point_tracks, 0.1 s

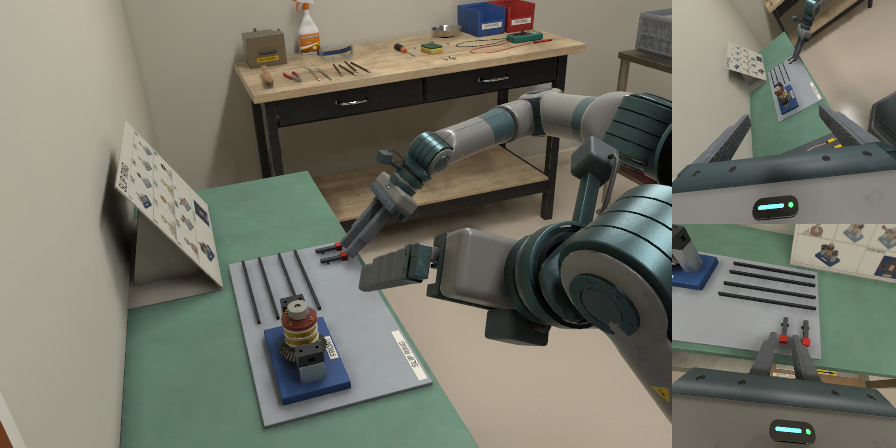R 29 48 1289, -64 75 19, -26 -44 86, 29. L 97 66 578, -29 17 94, 94 23 24, 128. Base. Camera 685, -8 -88 -47
0: (385.4, 203.0, 1.266)
1: (352.0, 250.9, 1.268)
2: (345.5, 240.2, 1.310)
10: (505.6, 282.4, 0.465)
11: (503.8, 307.0, 0.596)
12: (364.3, 275.6, 0.560)
base: (0.000, 0.000, 0.000)

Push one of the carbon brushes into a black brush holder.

0: (384.3, 207.4, 1.270)
1: (351.0, 255.2, 1.272)
2: (344.7, 244.3, 1.314)
10: (505.7, 282.6, 0.465)
11: (503.9, 307.0, 0.596)
12: (364.4, 275.5, 0.560)
